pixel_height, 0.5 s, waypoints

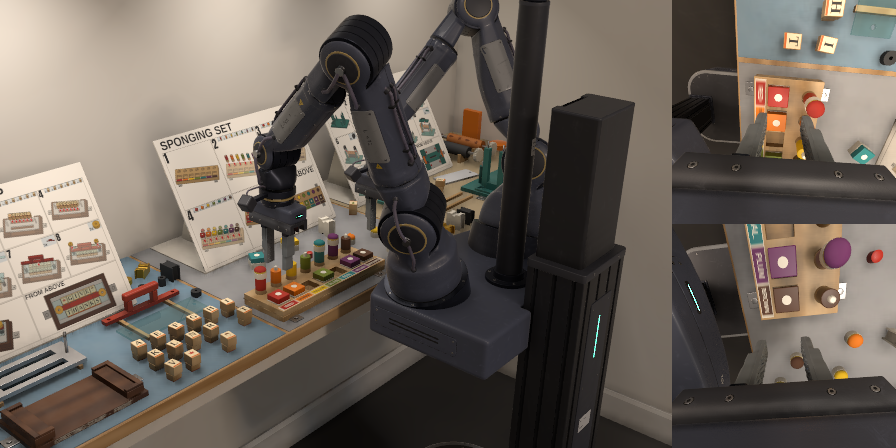R 102 755 1727, 0 100 0, -74 0 67, 39. L -106 734 1519, -1 100 -1, -75 0 66, 39. Base. Camera 840, 0 40 92, 100 -1 0

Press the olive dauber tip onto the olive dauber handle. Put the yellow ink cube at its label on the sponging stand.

R418215080500508500494 L283217136500515500500 B500500500
